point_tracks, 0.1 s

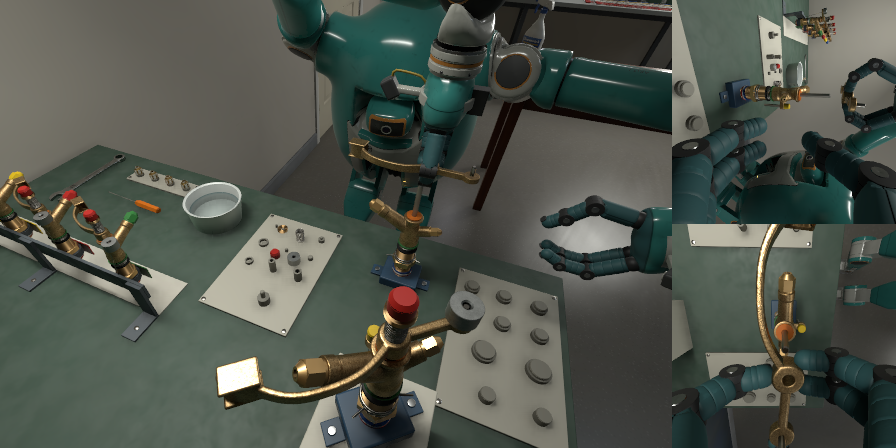R 134 -72 498, -1 72 70, 33 -65 68, 16, tips 0 -16 129, 12 16 131, -12 17 131. L 306 18 480, -86 -3 51, -26 -83 -49, 30, tips 0 24 145, 12 -23 146, -12 -23 146. Base. Camera 537, 2 -73 -69
0: (446.5, 92.7, 0.415)
1: (424.8, 180.4, 0.486)
2: (428.3, 166.8, 0.511)
3: (0.000, -0.016, 0.129)
4: (0.012, 0.016, 0.131)
5: (-0.012, 0.017, 0.131)
10: (668.6, 240.5, 0.419)
11: (553.6, 220.8, 0.468)
12: (551.8, 249.9, 0.492)
13: (0.000, 0.024, 0.145)
14: (0.012, -0.023, 0.146)
15: (-0.012, -0.023, 0.146)
base: (0.000, 0.000, 0.000)

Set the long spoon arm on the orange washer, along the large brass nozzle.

0: (445.7, 95.2, 0.417)
1: (424.4, 179.1, 0.494)
2: (426.4, 171.0, 0.508)
3: (0.000, -0.005, 0.122)
4: (0.012, 0.007, 0.126)
5: (-0.012, 0.006, 0.125)
10: (668.7, 240.4, 0.419)
11: (553.7, 220.7, 0.468)
12: (551.9, 249.9, 0.492)
